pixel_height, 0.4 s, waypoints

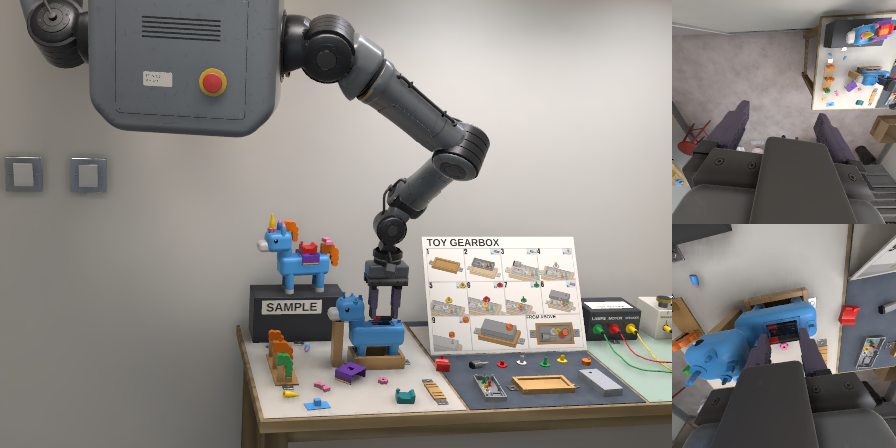R 152 706 1929, 0 100 0, 98 0 20, 42. L -356 247 1919, 0 100 0, 100 0 -3, 94. Base. Camera 838, 1 25 97, 100 -6 0

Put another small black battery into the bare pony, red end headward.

R382313129500500500492 L167105591 B500500500
